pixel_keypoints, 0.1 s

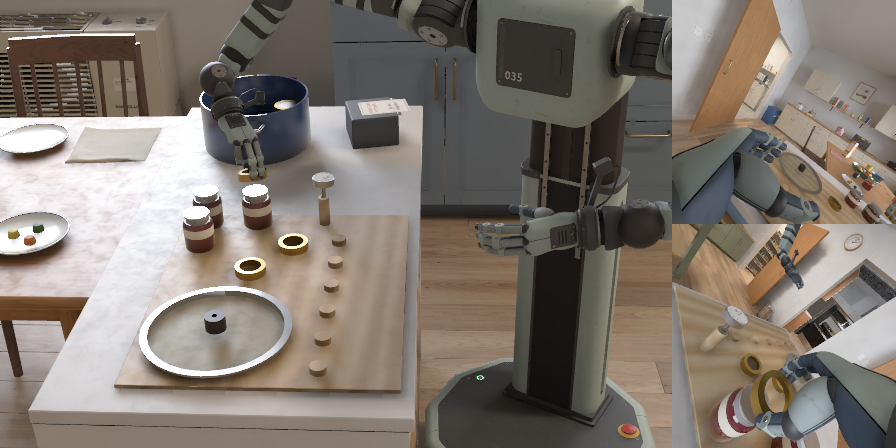R -168 -105 1961, 14 95 29, 37 22 -90, 50, tips 13 9 104, 21 72 105, 5 71 105, -8 36 46. L 245 -6 1489, -71 -18 68, 69 -38 61, 70, tips 13 2 104, 18 -81 105, 3 -81 105, -11 -82 102. Base. Camera 1792, -5 -87 -49

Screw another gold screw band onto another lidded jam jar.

R405333501411419498419426505t503539487i498479497m500479495r500500500 L730515500679474501642510499t500500500i500500500m500500500 B500500500
